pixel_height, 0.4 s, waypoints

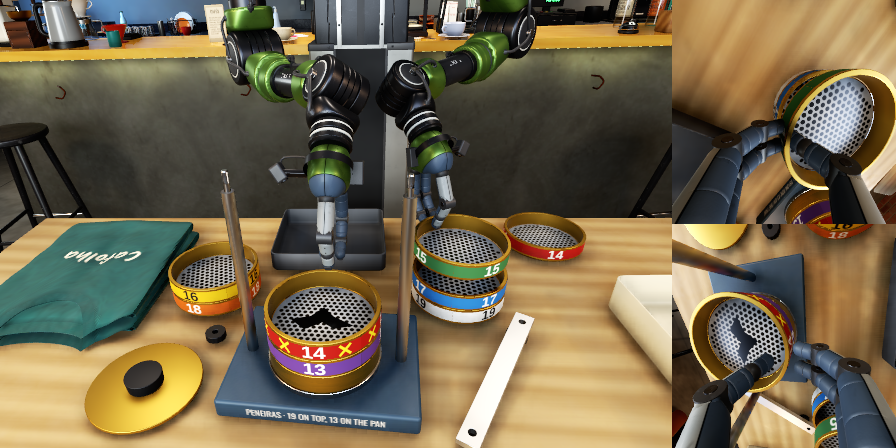R -18 336 525, -2 98 -21, 12 21 97, 21, tips 0 -20 146, 12 18 147, -12 18 147. L 160 368 675, 9 98 -19, 41 -22 -88, 0, tips 0 8 144, 12 -6 146, -12 -7 145. Base. Camera 485, -1 48 88, 100 3 0

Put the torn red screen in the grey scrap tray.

R330267124499500499489t500505500i500494500m500494500 L433229096503499500500t500469478i500526485m500524487 B500500500
